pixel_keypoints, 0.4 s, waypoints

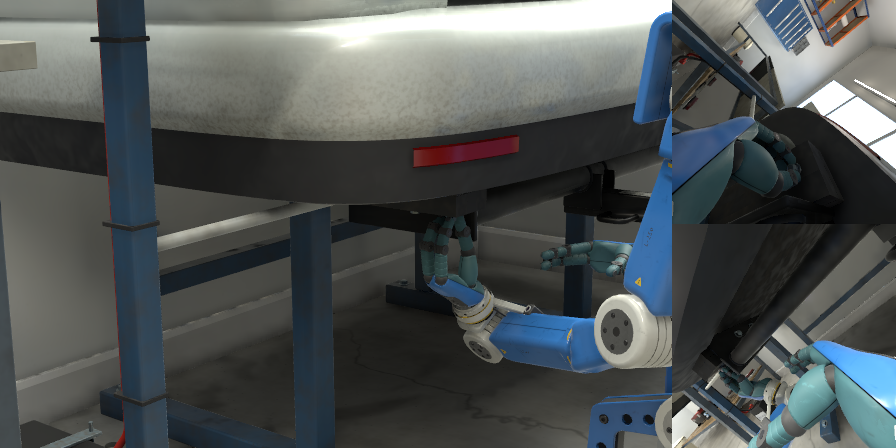R 376 63 1734, -72 16 -68, -70 -14 70, 96, tips 15 -12 123, 21 106 124, 4 106 125. L 167 0 1630, -2 -97 -22, 79 -16 60, 7, tips 17 -34 124, 23 -57 124, 6 -56 124. Base. Camera 547, -2 -98 -22

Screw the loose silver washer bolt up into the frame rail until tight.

R782539500i500500501 L613615500624497495601497505t500503500i500497500m500496500 B500500500
